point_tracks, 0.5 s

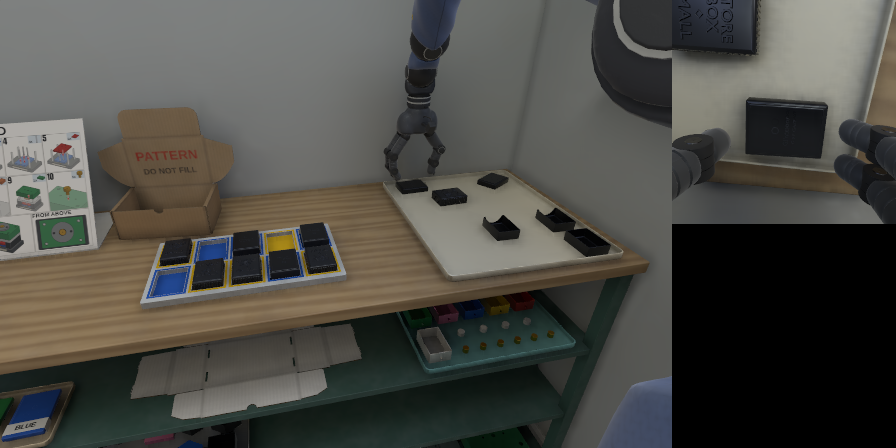R 218 -153 1136, 2 87 50, -97 14 -19, 84, tips 0 -54 176, 15 52 178, -15 52 178. Base. Camera 498, -2 -87 -49
0: (415.6, 126.9, 1.076)
1: (429.5, 166.8, 1.146)
2: (395.1, 170.9, 1.126)
3: (0.000, -0.054, 0.176)
4: (0.015, 0.052, 0.178)
5: (-0.015, 0.052, 0.178)
base: (0.000, 0.000, 0.000)

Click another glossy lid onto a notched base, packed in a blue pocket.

0: (414.5, 140.2, 1.096)
1: (428.3, 178.7, 1.165)
2: (394.2, 183.0, 1.145)
3: (0.000, -0.055, 0.176)
4: (0.015, 0.053, 0.178)
5: (-0.015, 0.053, 0.178)
